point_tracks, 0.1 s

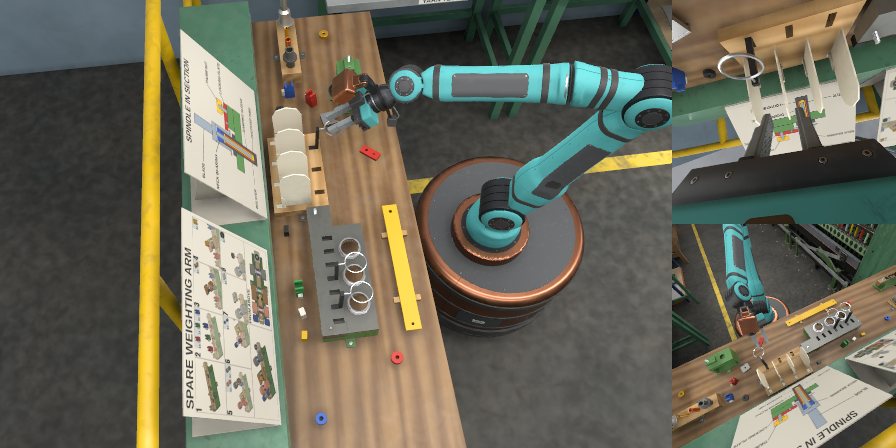R -10 -266 1503, -84 35 42, 14 88 -45, 32. Camera 2227, 0 -45 -89
0: (370.6, 101.3, 1.453)
1: (329.7, 113.7, 1.515)
2: (332.5, 129.5, 1.492)

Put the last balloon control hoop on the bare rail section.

0: (364.3, 99.1, 1.496)
1: (324.7, 111.0, 1.558)
2: (327.3, 126.4, 1.534)
